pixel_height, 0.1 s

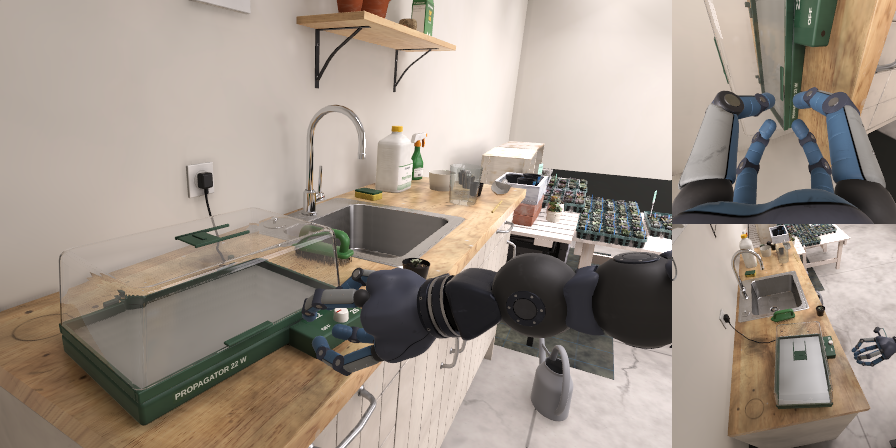R -3 268 475, -71 44 55, -19 63 -75, 35, tips 0 -25 147, 25 0 147, 0 25 146, -25 0 146. Base. Camera 388, 1 29 96, 100 -3 0

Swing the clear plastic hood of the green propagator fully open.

R328322119500500500499t500500499i500500500m500500500r500500500 B507525483
